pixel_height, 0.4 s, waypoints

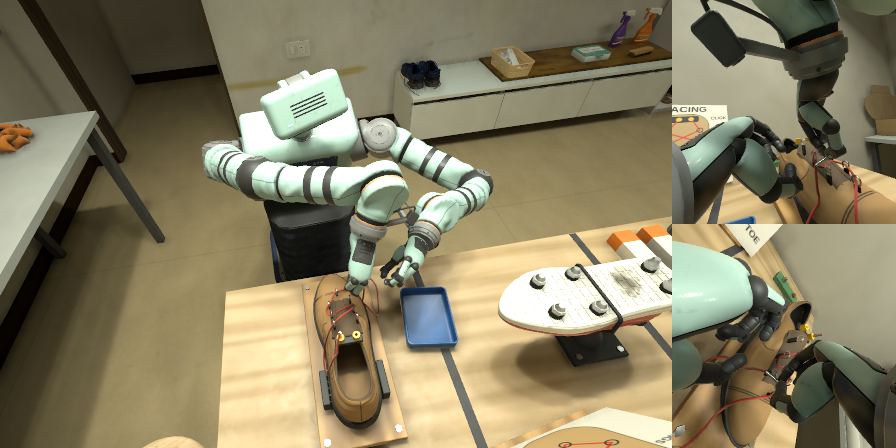R -2 578 371, -29 94 16, -19 11 -98, 0, tips 15 32 90, 17 42 91, 5 36 56. L 57 572 366, -74 50 -45, -11 56 82, 10, tips 15 -23 90, 15 -55 91, 5 -36 62. Base. Camera 705, -4 74 67, 100 6 0

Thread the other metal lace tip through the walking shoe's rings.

R351282127t500502499i500498499m500500500 L384278137500500500501t500500500i500500500m500500500 B500500500
